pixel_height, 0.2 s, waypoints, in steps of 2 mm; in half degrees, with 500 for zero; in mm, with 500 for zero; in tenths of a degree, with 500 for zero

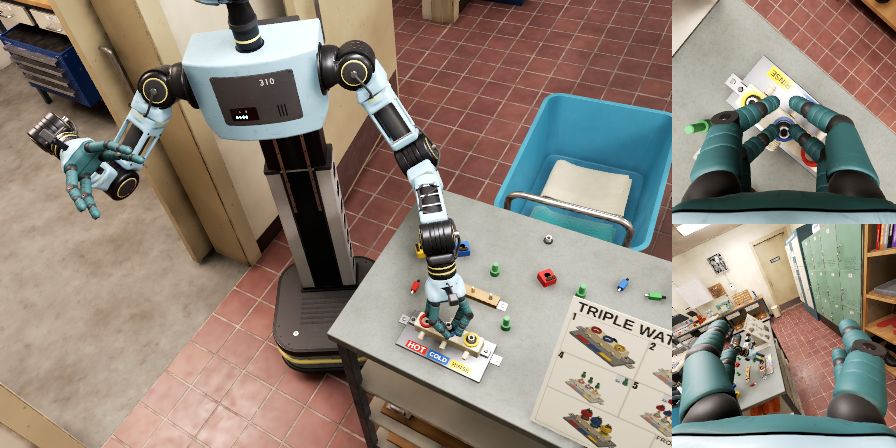R -529 671 753, 73 7 -68, -65 35 -67, 112, tips 19 -66 131, 19 66 131, -19 66 131, -19 -66 131. L 91 1118 648, 7 88 -47, -99 0 -14, 8, tips 19 13 131, 19 -12 131, -19 -12 131, -19 13 132. Base. Camera 2080, -11 75 66, 99 15 0

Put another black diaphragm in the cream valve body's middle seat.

R109181704 L450327480500500500501t500500500i500499500m500507497r500493498 B500500500
